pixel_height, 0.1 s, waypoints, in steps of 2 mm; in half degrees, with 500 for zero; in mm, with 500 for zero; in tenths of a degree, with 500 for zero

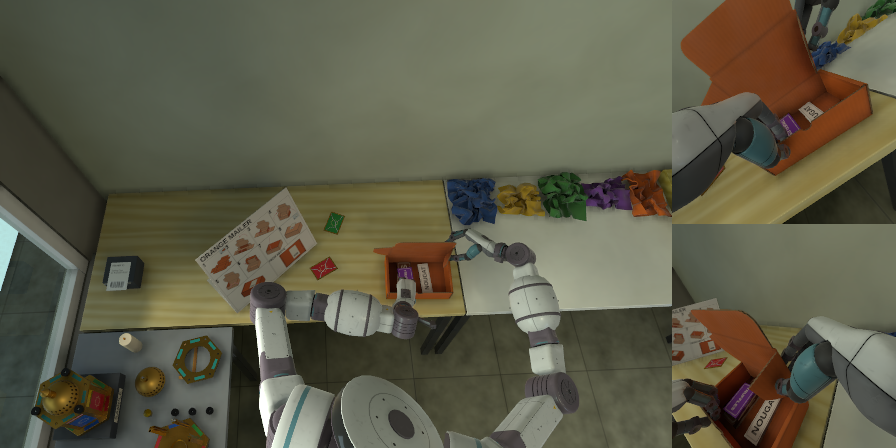R 400 1613 748, -71 69 -13, -29 -11 95, 22, tips 19 38 152, 30 79 155, 5 80 154. L 234 1711 616, 1 98 22, -8 22 -97, 0, tips 21 -55 151, 29 -73 154, 5 -72 153. Base. Camera 2578, -1 88 47, 100 1 0

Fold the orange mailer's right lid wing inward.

R449251482506483497508t501494500i500504499m500503500 L404295429499501501500t503477489i500519493m501506497 B500500500
